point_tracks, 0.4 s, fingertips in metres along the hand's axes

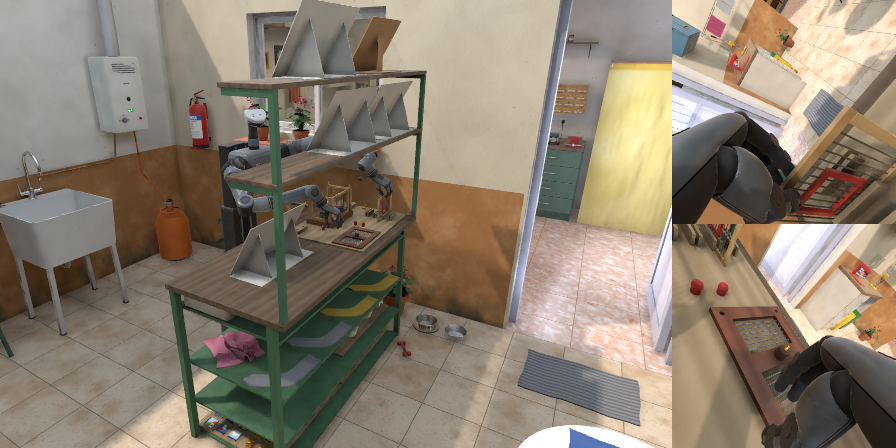R -16 8 2372, -1 93 36, 100 0 3, 37, tips 17 20 124, 26 73 125, 6 73 125, -13 40 67. L 298 -177 2663, 22 78 58, -86 -12 49, 12, tips 17 -32 123, 25 -60 124, 6 -61 124, -13 -40 66. Base. Camera 1857, 0 -93 -36
0: (332.3, 203.4, 2.329)
1: (326.8, 224.5, 2.371)
2: (337.3, 224.5, 2.373)
3 thumb: (0.017, 0.020, 0.124)
4 index: (0.026, 0.073, 0.125)
5 middle: (0.006, 0.073, 0.125)
6 ring: (-0.013, 0.040, 0.067)
10: (381.0, 177.1, 2.593)
11: (381.8, 193.6, 2.671)
12: (386.6, 194.1, 2.655)
13 thumb: (0.017, -0.032, 0.123)
14 index: (0.025, -0.060, 0.124)
15 middle: (0.006, -0.061, 0.124)
16 ring: (-0.013, -0.040, 0.066)
base: (0.000, 0.000, 0.000)

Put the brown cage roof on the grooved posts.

0: (348.2, 203.3, 2.340)
1: (342.8, 224.4, 2.382)
2: (353.2, 224.3, 2.384)
6 ring: (-0.013, 0.040, 0.066)
10: (381.0, 177.6, 2.595)
11: (382.6, 194.1, 2.670)
12: (385.8, 194.4, 2.660)
13 thumb: (0.017, -0.036, 0.123)
14 index: (0.025, -0.055, 0.124)
15 middle: (0.006, -0.053, 0.124)
16 ring: (-0.013, -0.041, 0.066)
